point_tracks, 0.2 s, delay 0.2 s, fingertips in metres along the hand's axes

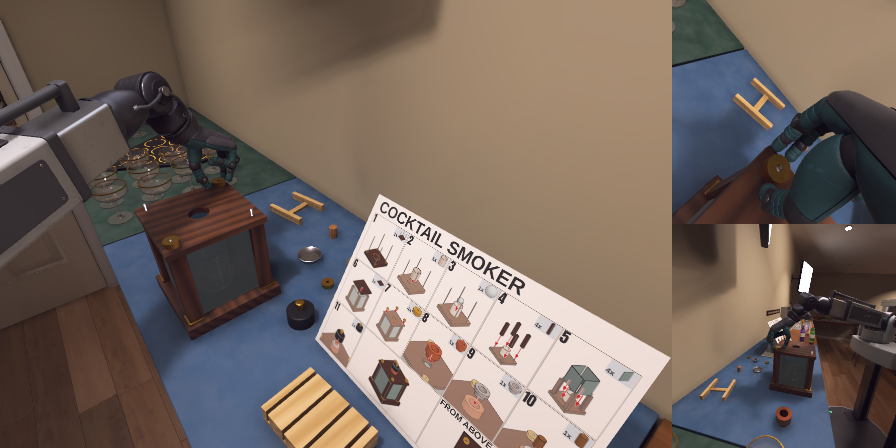R -250 -95 821, 3 83 55, 60 -46 66, 32, tips 15 23 121, 24 71 123, 6 70 122, -8 28 65, -17 30 57. Base. Camera 1457, -2 -83 -56
0: (204.3, 122.5, 0.755)
1: (206.4, 182.8, 0.804)
2: (226.2, 173.4, 0.838)
3 thumb: (0.015, 0.023, 0.121)
4 index: (0.024, 0.071, 0.123)
5 middle: (0.006, 0.070, 0.122)
6 ring: (-0.008, 0.028, 0.065)
7 little: (-0.017, 0.030, 0.057)
base: (0.000, 0.000, 0.000)

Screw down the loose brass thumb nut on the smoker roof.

0: (204.3, 122.6, 0.755)
1: (216.5, 183.7, 0.800)
2: (216.6, 172.3, 0.844)
3 thumb: (0.015, 0.023, 0.122)
4 index: (0.024, 0.072, 0.123)
5 middle: (0.006, 0.071, 0.123)
6 ring: (-0.009, 0.031, 0.076)
7 little: (-0.018, 0.031, 0.065)
